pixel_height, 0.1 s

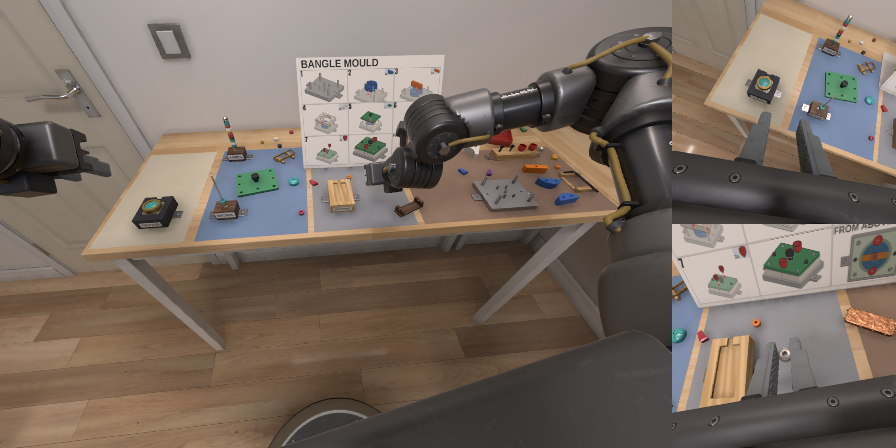R 108 409 536, -16 64 76, 98 0 20, 14. L -371 232 312, -17 73 66, 97 0 25, 30. Base. Head -15 48. Camera 490, 0 75 66, 100 0 0

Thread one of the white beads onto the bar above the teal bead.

R355165113502486501486 L085170257500500500500
